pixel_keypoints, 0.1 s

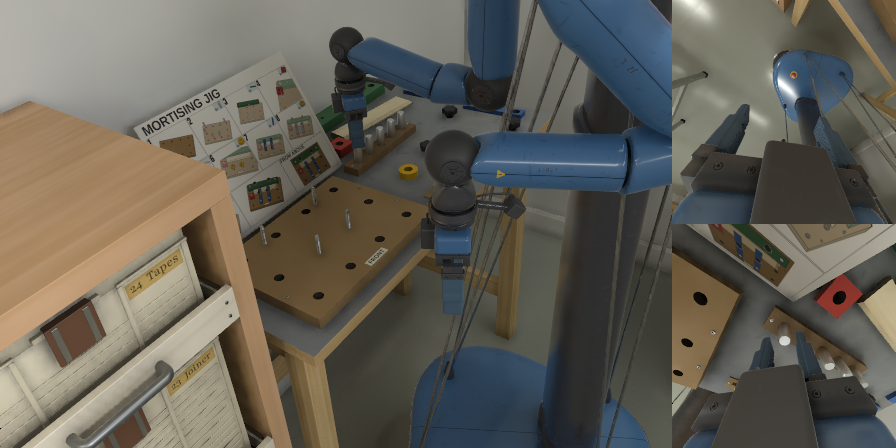R 48 -199 1493, 11 80 58, -12 -57 81, 34. L 180 91 993, 11 81 58, 15 -59 79, 94. Base. Camera 1596, -11 -81 -58

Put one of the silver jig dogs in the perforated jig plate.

R516313509 L615493500 B500500500
